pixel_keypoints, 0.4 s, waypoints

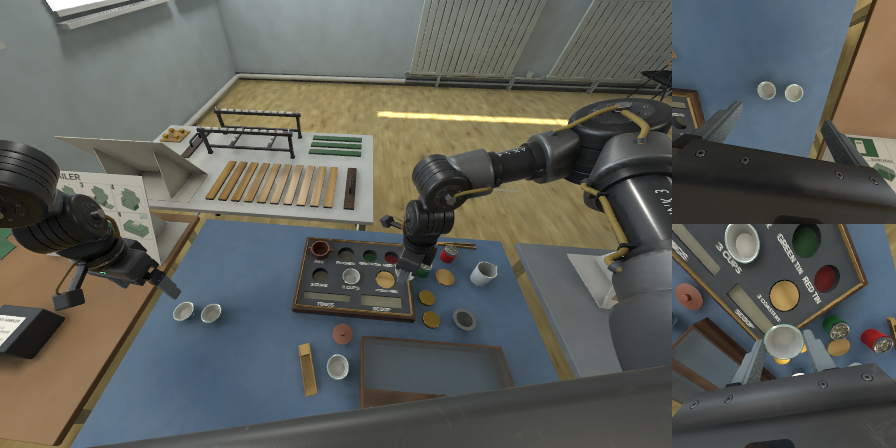R 183 121 634, 1 65 76, 49 -67 56, 53. L -396 133 510, 0 65 76, -98 -16 13, 110. Base. Camera 699, 0 -65 -76

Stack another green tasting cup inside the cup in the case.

R522520582513572576524546565 L273548501287585500340602500 B500500500
